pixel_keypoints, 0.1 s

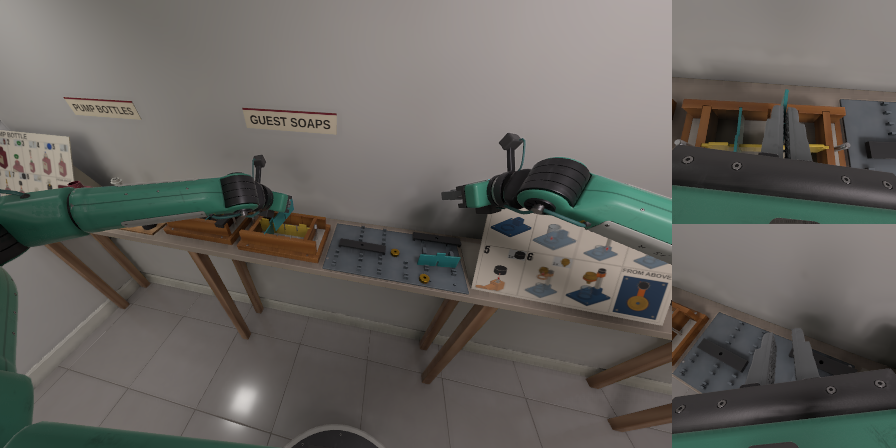R 289 -74 562, -29 -7 96, 94 -22 27, 18. L -155 -63 688, 26 1 97, 94 21 -26, 3. Base. Camera 1351, 0 -76 -65

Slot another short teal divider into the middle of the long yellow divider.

R659449500 L428465514448471517445470512 B500500500
